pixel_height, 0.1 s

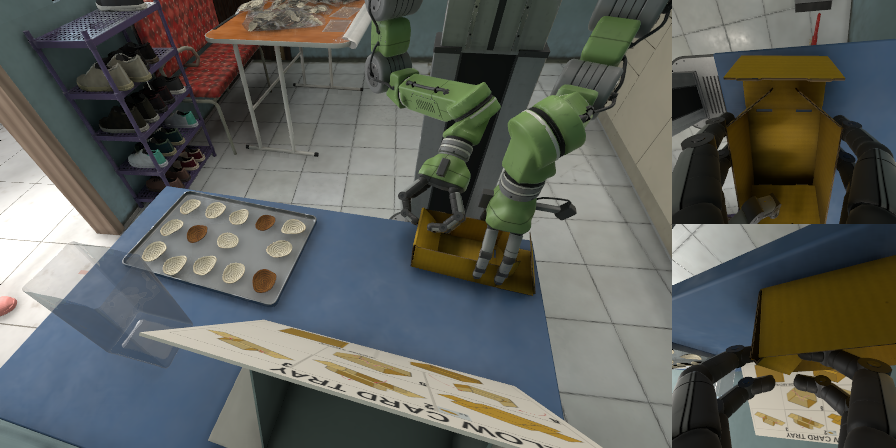R 147 495 441, -40 67 -62, 84 0 -55, 27, tips 19 -22 130, 18 21 131, -18 18 131, -18 -17 130. L 271 510 399, 0 100 0, -34 0 -94, 111, tips 19 62 149, 18 -65 150, -18 -62 149, -18 62 148. Base. Camera 555, -4 73 68, 100 5 0

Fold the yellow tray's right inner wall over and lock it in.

R421228060t500500500i500501500m500496500r500504500 L490248045500500500499t500500500i500500500m500500500r500500500 B500500500
